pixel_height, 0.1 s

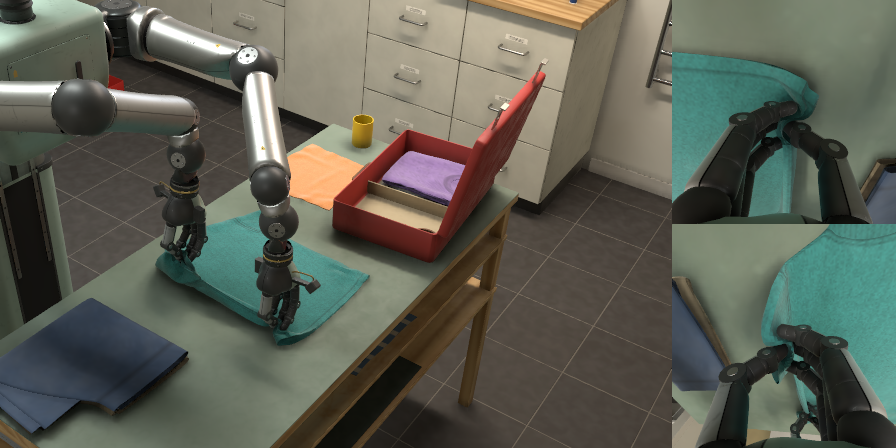R -281 1099 1425, -9 99 -12, 64 14 75, 0, tips 0 -4 142, 23 2 143, 0 13 148, -23 2 144. L -71 1165 1296, -1 99 -11, -57 -10 -82, 0, tips 0 6 145, 23 5 143, 0 -11 148, -23 1 144. Base. Camera 1190, 3 58 82, 100 -5 0

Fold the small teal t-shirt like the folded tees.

R180253091500500500501t500507496i500500500m500489496r500500500 L277316033492500503500t500486492i500501499m500514495r500502499 B500500500
